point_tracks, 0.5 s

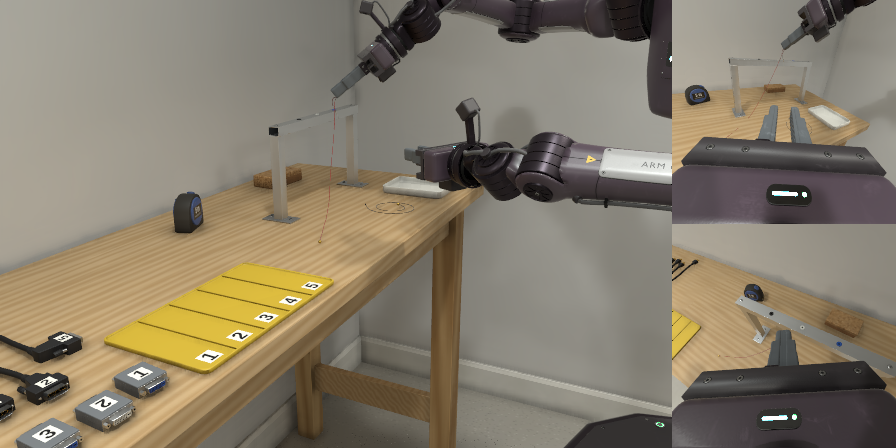R 4 -268 1311, -77 62 15, -6 -30 95, 0. L 138 -120 1114, -48 -22 85, 88 -19 44, 17. Camera 384, -3 -95 -31
0: (383.7, 49.7, 1.293)
1: (337.5, 90.0, 1.302)
2: (336.9, 88.9, 1.321)
10: (461.7, 162.1, 1.012)
11: (425.1, 151.0, 1.122)
12: (407.3, 154.1, 1.106)

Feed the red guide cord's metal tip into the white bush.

0: (368.5, 35.0, 1.319)
1: (323.4, 74.6, 1.324)
2: (322.6, 73.7, 1.343)
10: (442.5, 161.2, 1.063)
11: (407.3, 150.9, 1.172)
12: (390.4, 153.6, 1.154)
